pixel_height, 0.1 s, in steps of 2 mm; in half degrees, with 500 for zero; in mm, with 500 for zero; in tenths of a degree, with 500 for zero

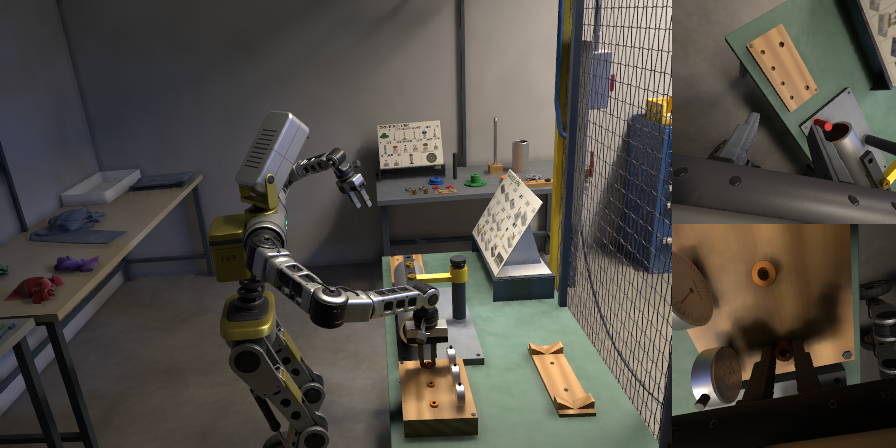R 168 922 1303, 0 100 0, -100 0 5, 21. L 37 676 1987, 41 91 3, 61 -25 -75, 56. Base. Camera 1775, -3 35 94, 100 10 0

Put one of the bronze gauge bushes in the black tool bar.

R426351443500500500488 L362203550 B500500500
